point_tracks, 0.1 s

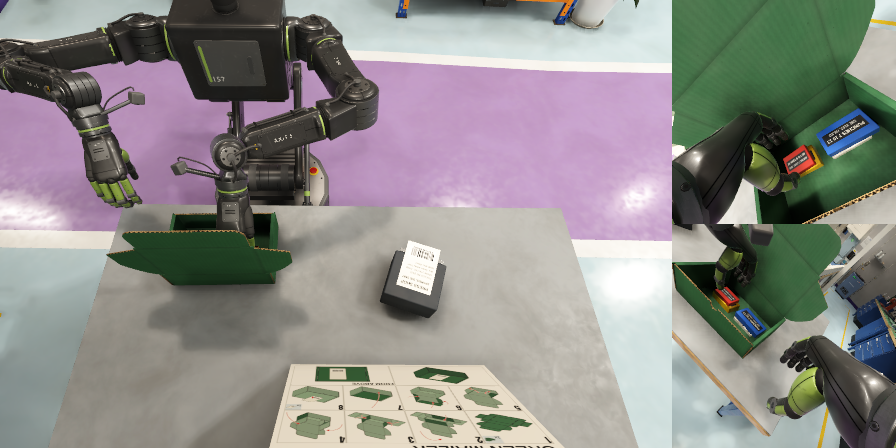R -465 -84 853, 0 48 88, 28 85 -46, 57, tips 15 11 125, 21 83 126, 4 83 125, -13 83 122, -27 84 109. L -228 44 846, -2 47 88, -1 -88 47, 54, tips 15 -13 124, 21 -81 126, 4 -81 125, -13 -81 121, -27 -83 109. Base. Camera 1657, 2 -46 -89
0: (104.8, 153.2, 0.747)
1: (132.8, 173.5, 0.870)
2: (133.7, 200.3, 0.835)
3: (0.015, 0.011, 0.125)
4: (0.021, 0.083, 0.126)
5: (0.004, 0.083, 0.125)
6: (-0.013, 0.083, 0.122)
7: (-0.027, 0.084, 0.109)
10: (222.1, 216.8, 0.740)
11: (237.2, 227.7, 0.863)
12: (233.4, 257.0, 0.829)
13: (0.015, -0.013, 0.124)
14: (0.021, -0.081, 0.126)
15: (0.004, -0.081, 0.125)
16: (-0.013, -0.081, 0.121)
17: (-0.027, -0.083, 0.109)
base: (0.000, 0.000, 0.000)

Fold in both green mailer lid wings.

0: (104.7, 153.1, 0.747)
1: (132.7, 173.4, 0.870)
2: (133.6, 200.2, 0.835)
7: (-0.027, 0.085, 0.109)
10: (218.5, 210.6, 0.718)
11: (234.7, 222.7, 0.841)
12: (230.6, 252.6, 0.807)
